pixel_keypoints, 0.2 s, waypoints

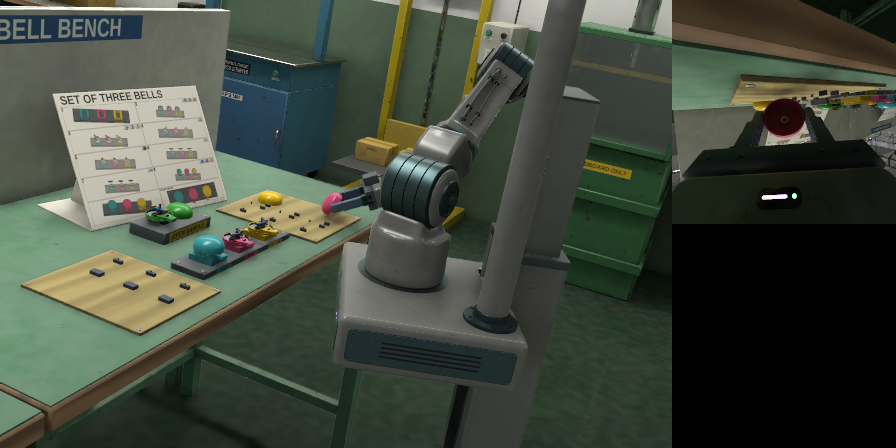R -1 -49 1867, -96 27 4, 6 34 -94, 58. Base. Camera 595, 15 -93 -32

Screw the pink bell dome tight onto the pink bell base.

R547449501498462499499475502 B500500500
